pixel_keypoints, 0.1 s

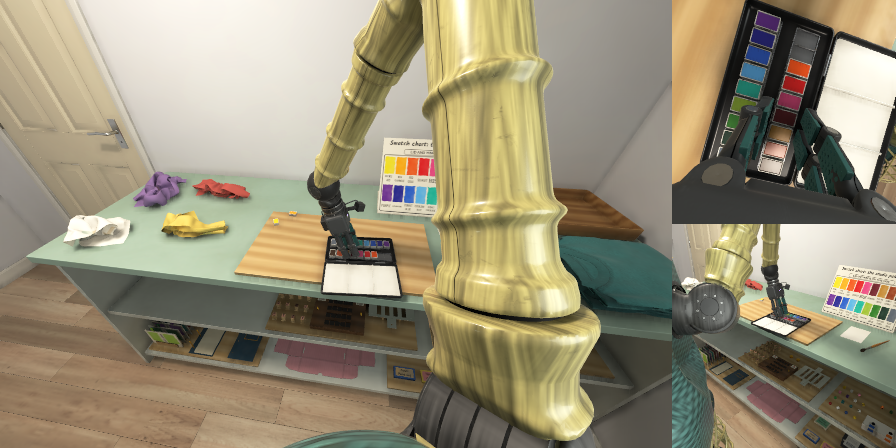R 45 74 781, 34 77 54, -6 59 -80, 38. Base. Head -40 36. Camera 571, 0 -81 -59

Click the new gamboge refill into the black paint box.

R499480493511517495512535495 B500500500
